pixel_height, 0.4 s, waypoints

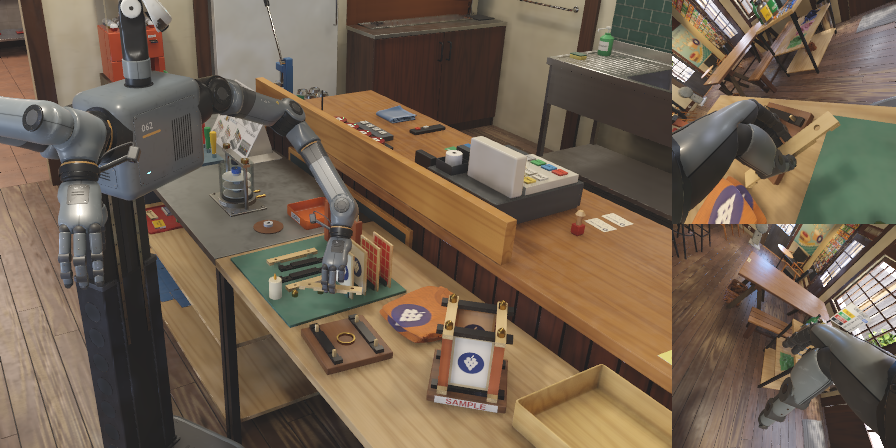R -395 594 1034, 0 100 -1, 17 0 -99, 96, tips 17 -13 122, 29 106 123, 6 107 125, -18 107 121. L 3 1034 1691, -2 100 2, 15 -2 99, 19, tips 16 -28 124, 25 -64 124, 6 -64 125, -13 -42 56. Base. Camera 1149, 1 45 89, 100 -2 0

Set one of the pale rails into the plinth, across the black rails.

R095261554500500500500 L351316100501454499485t501488497i500505498m500505498r500500500 B500500500
